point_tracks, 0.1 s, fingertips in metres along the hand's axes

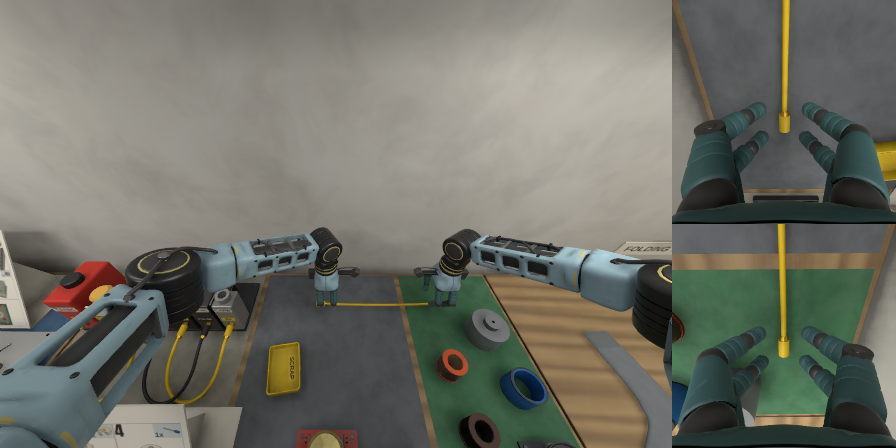R 302 217 684, -1 75 66, 0 -66 75, 36, tips 19 -26 131, 19 26 131, -19 26 131, -19 -26 131. L -24 217 687, 1 75 66, -1 66 -75, 36, tips 19 26 131, 19 -26 131, -19 -26 131, -19 26 131. Base. Camera 676, 0 -75 -66
0: (447.2, 270.1, 0.604)
1: (436.8, 302.5, 0.663)
2: (430.9, 286.0, 0.705)
3 thumb: (0.019, -0.026, 0.131)
4 index: (0.019, 0.026, 0.131)
5 middle: (-0.019, 0.026, 0.131)
6 ring: (-0.019, -0.026, 0.131)
10: (325.4, 269.8, 0.607)
11: (326.7, 302.3, 0.666)
12: (327.4, 286.0, 0.708)
13 thumb: (0.019, 0.026, 0.131)
14 index: (0.019, -0.026, 0.131)
15 middle: (-0.019, -0.026, 0.131)
16 ring: (-0.019, 0.026, 0.131)
base: (0.000, 0.000, 0.000)

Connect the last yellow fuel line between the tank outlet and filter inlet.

0: (446.5, 271.7, 0.608)
1: (436.0, 302.8, 0.669)
2: (430.7, 288.2, 0.706)
3 thumb: (0.019, -0.022, 0.130)
4 index: (0.019, 0.020, 0.130)
5 middle: (-0.019, 0.020, 0.130)
6 ring: (-0.019, -0.020, 0.130)
10: (325.5, 271.0, 0.611)
11: (326.8, 302.5, 0.671)
12: (327.4, 287.6, 0.710)
13 thumb: (0.019, 0.023, 0.130)
14 index: (0.019, -0.021, 0.130)
15 middle: (-0.019, -0.021, 0.130)
16 ring: (-0.019, 0.020, 0.130)
